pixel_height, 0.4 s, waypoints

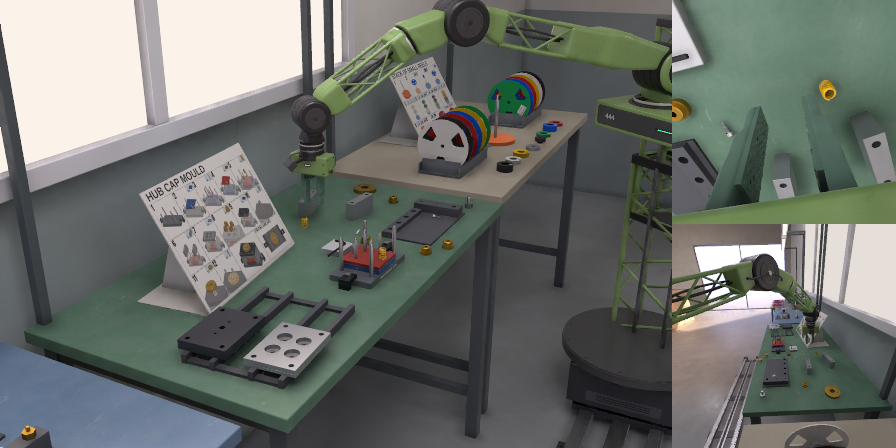R -71 700 1909, 1 100 0, -87 1 49, 31. Base. Camera 788, -1 37 93, 100 2 0

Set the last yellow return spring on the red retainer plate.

R303210050500500500500 B500500500
